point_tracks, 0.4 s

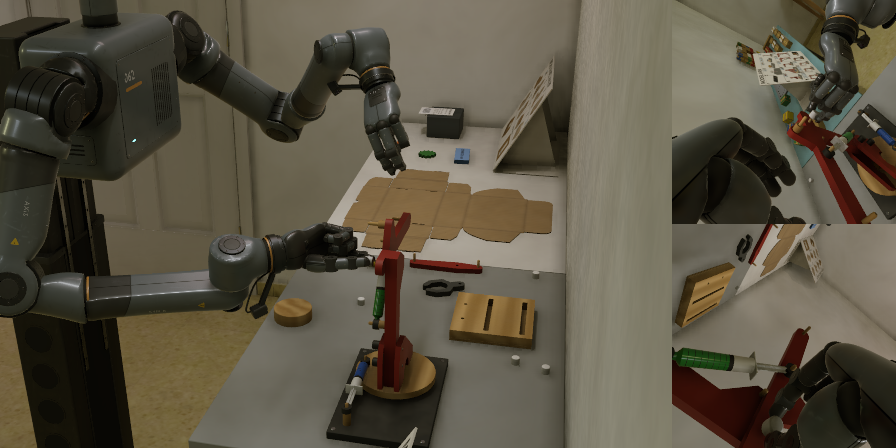R 46 56 1431, 96 11 -26, 28 -38 88, 3, tips 17 32 123, 25 58 125, 6 45 65, -13 42 58. L 107 -113 1541, 42 87 27, 16 -37 92, 29, tips 17 -24 123, 26 -69 125, 6 -70 125, -13 -40 67. Base. Camera 907, -1 -91 -41
0: (294.6, 248.1, 1.462)
1: (360.8, 259.2, 1.421)
2: (364.4, 253.3, 1.441)
3: (0.017, 0.032, 0.123)
4: (0.025, 0.058, 0.125)
5: (0.006, 0.045, 0.065)
6: (-0.013, 0.042, 0.058)
10: (367.4, 99.9, 1.508)
11: (396.1, 156.2, 1.564)
12: (393.4, 164.4, 1.518)
13: (0.017, -0.024, 0.123)
14: (0.026, -0.069, 0.125)
15: (0.006, -0.070, 0.125)
16: (-0.013, -0.040, 0.067)
base: (0.000, 0.000, 0.000)

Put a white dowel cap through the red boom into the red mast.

0: (298.0, 249.0, 1.461)
1: (364.6, 259.2, 1.421)
2: (367.6, 254.2, 1.438)
3: (0.019, 0.039, 0.121)
4: (0.024, 0.052, 0.123)
10: (367.7, 100.1, 1.508)
11: (396.4, 156.3, 1.564)
12: (393.6, 164.6, 1.518)
13: (0.017, -0.023, 0.123)
16: (-0.013, -0.040, 0.066)
